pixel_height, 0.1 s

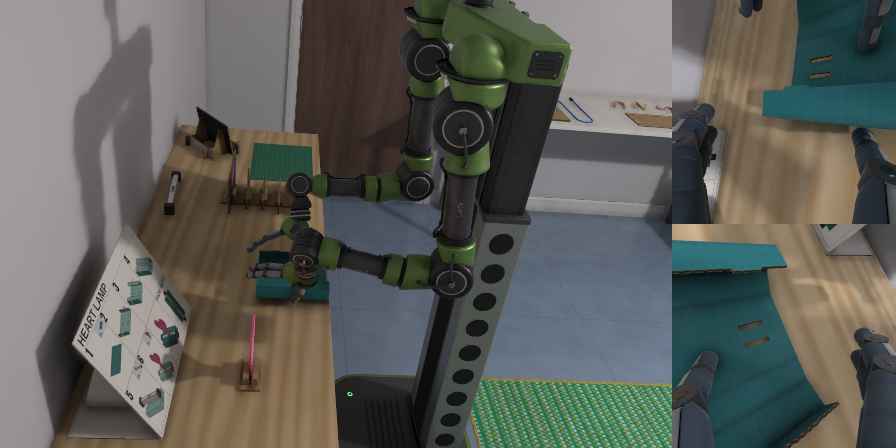R -79 1046 1451, -52 70 -49, -86 -45 26, 126, tips 0 -75 145, 12 74 147, -12 74 147. L -66 1025 1317, -60 69 42, 78 62 8, 126, tips 0 77 145, 12 -74 147, -12 -74 147. Base. Camera 1098, 5 53 85, 100 -10 0

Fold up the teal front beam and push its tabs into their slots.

R272265040503500504500t500488495i500500500m500500500 L273283070499500500500t500499501i500500500m500499500 B500500500
